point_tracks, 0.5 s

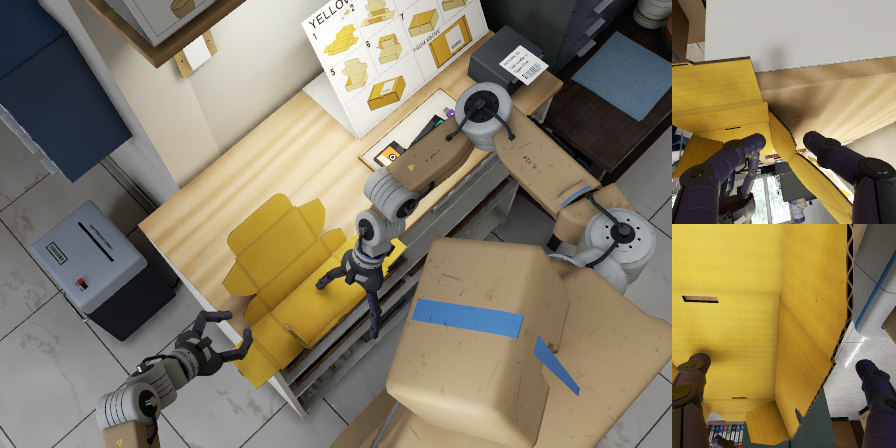R 23 166 1380, -23 70 67, 71 60 -38, 126, tips 0 -75 146, 0 74 147. L -193 196 1347, 47 -32 82, -74 -65 17, 33, tips 0 25 146, 0 -24 146. Base. Camera 1347, -6 -41 -91
0: (362.4, 266.7, 1.299)
1: (320.7, 283.6, 1.407)
2: (373.5, 331.2, 1.352)
3: (0.000, -0.075, 0.146)
4: (0.000, 0.074, 0.147)
10: (195.2, 354.2, 1.249)
11: (225.1, 315.2, 1.352)
12: (244.8, 333.9, 1.343)
13: (0.000, 0.025, 0.146)
14: (0.000, -0.024, 0.146)
base: (0.000, 0.000, 0.000)

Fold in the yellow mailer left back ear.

0: (362.0, 267.1, 1.311)
1: (325.7, 288.6, 1.420)
2: (375.2, 331.1, 1.358)
3: (0.000, -0.060, 0.150)
10: (191.8, 321.1, 1.298)
11: (225.0, 290.1, 1.402)
12: (243.5, 308.7, 1.387)
13: (0.000, 0.026, 0.146)
14: (0.000, -0.025, 0.146)
